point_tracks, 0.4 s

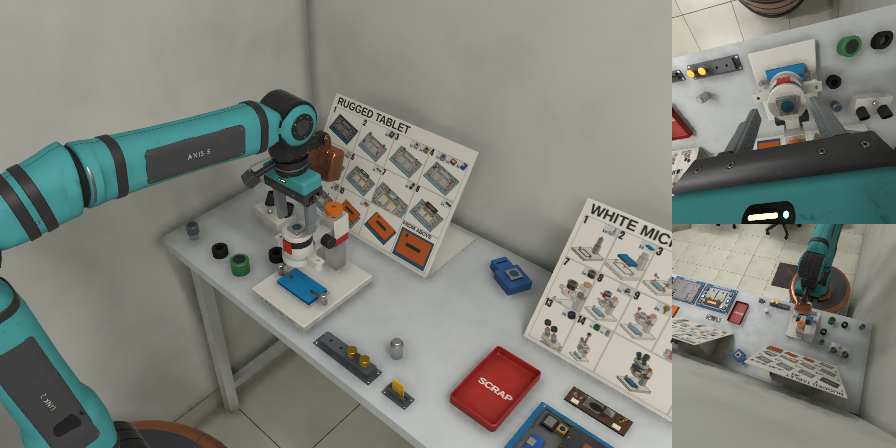R -78 -8 1174, 4 78 62, -74 -40 54, 69. Base. Camera 934, -3 -78 -62
0: (290.3, 167.5, 1.100)
1: (311.5, 227.9, 1.150)
2: (279.8, 210.0, 1.198)
base: (0.000, 0.000, 0.000)

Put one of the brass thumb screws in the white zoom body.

0: (301.4, 178.2, 1.067)
1: (322.5, 236.0, 1.127)
2: (289.1, 224.8, 1.156)
